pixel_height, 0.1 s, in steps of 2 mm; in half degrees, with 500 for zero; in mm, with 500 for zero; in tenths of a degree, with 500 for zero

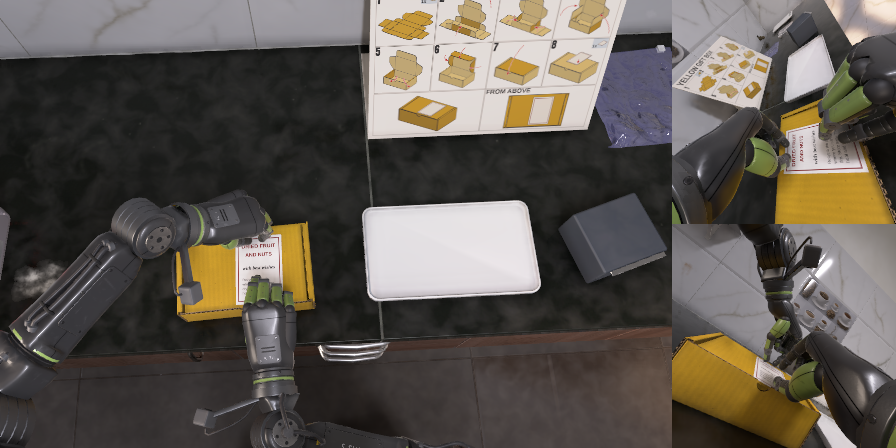R -115 907 207, -10 61 78, -6 -79 61, 3, tips 15 34 124, 15 62 125, 7 43 74, -10 40 66, -21 39 59. L -126 909 290, 10 99 6, -90 12 -42, 0, tips 9 -36 123, 16 -59 125, 6 -44 75, -10 -40 66, -22 -40 59. Base. Camera 1842, 1 94 33, 100 -1 0

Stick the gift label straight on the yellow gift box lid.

R258289466500500499510t499490502i500500500r500500500l500500500 L253253462499500500512t503512503i500500500m501500500r500500500l500500500
